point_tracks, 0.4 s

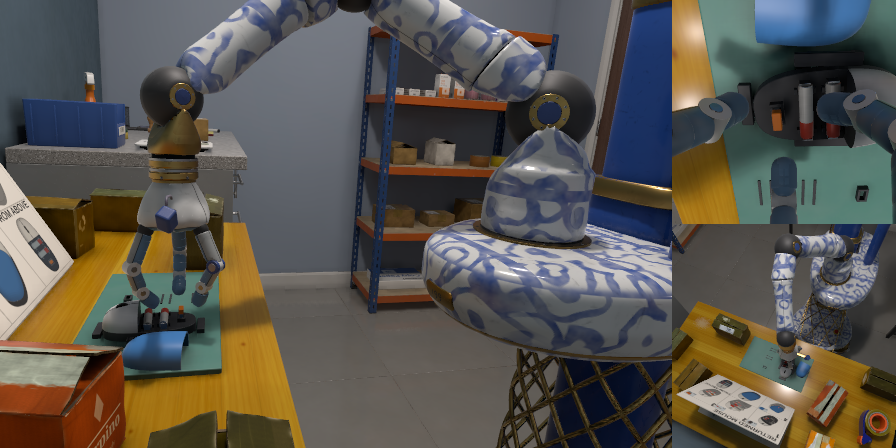R -212 91 638, -4 98 18, -95 -9 28, 48, tips 0 -33 146, 27 16 146, -27 16 146. Base. Camera 312, 6 -97 -23
0: (173.6, 202.1, 0.615)
1: (197.8, 294.9, 0.628)
2: (153.9, 288.1, 0.647)
3: (0.000, -0.033, 0.146)
4: (0.027, 0.016, 0.146)
5: (-0.027, 0.016, 0.146)
base: (0.000, 0.000, 0.000)

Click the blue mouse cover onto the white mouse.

0: (137.5, 202.8, 0.539)
1: (159.1, 316.0, 0.535)
2: (124.9, 290.3, 0.599)
3: (0.000, -0.045, 0.146)
4: (0.039, 0.023, 0.146)
5: (-0.040, 0.023, 0.146)
